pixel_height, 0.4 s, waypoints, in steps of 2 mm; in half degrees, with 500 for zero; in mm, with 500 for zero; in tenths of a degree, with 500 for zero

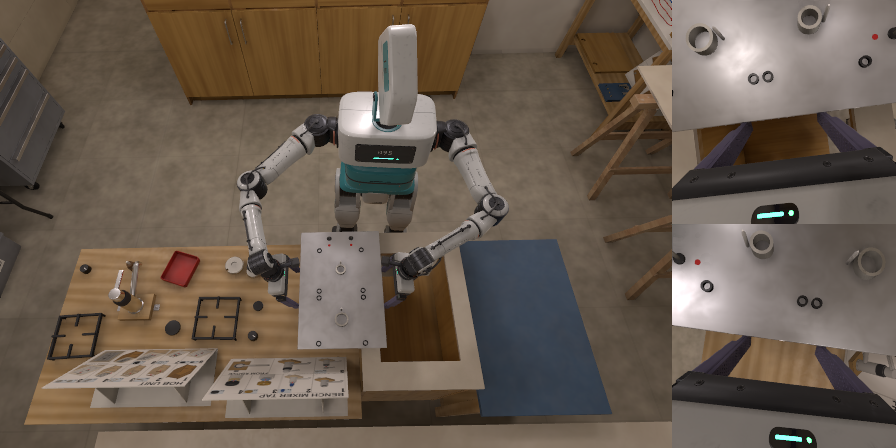R -157 1288 432, 32 95 2, 1 1 -100, 119. L 151 1288 431, -31 95 -1, -2 0 100, 120. Base. Camera 2258, -1 88 47, 100 2 0

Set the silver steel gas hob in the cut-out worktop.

R324289492498499495501 L403287492499500505500 B500500500
